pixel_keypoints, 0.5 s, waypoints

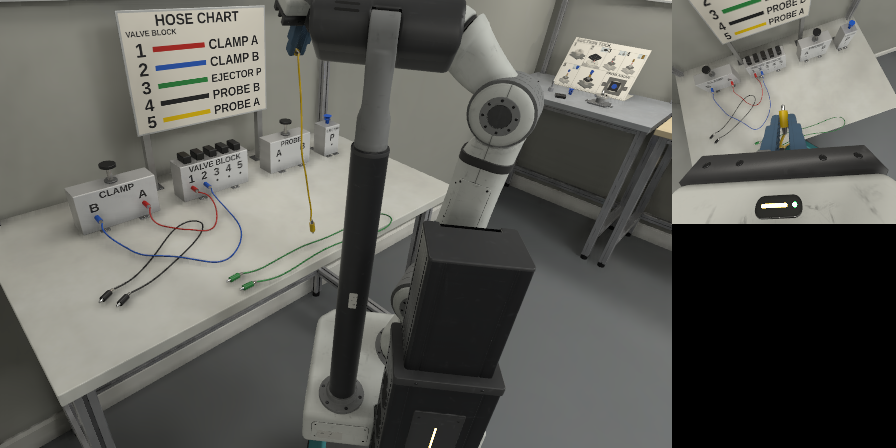R -77 -344 853, -32 43 84, 87 -22 44, 11. Base. Camera 1513, 7 -84 -54

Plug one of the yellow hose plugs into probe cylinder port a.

R477156500455236503464235497 B500500500
